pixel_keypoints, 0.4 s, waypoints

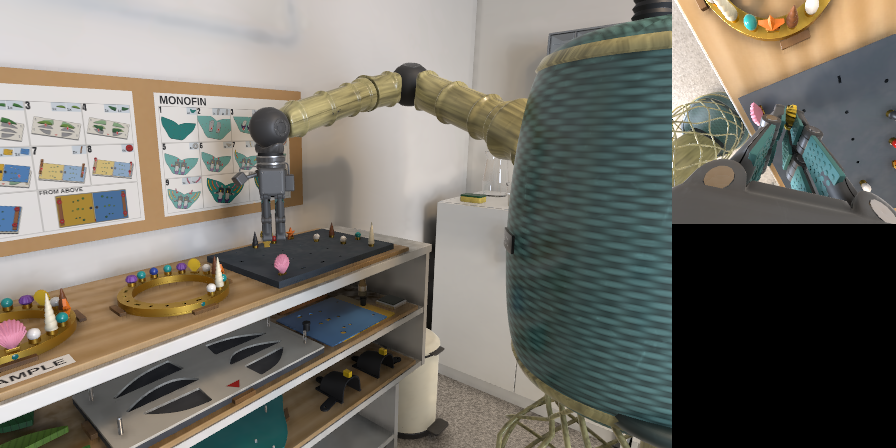R -141 18 972, 1 98 21, -16 -21 96, 9. Base. Camera 1162, 0 -98 -21

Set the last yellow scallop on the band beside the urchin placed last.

R391433449393517454397513446 B500500500
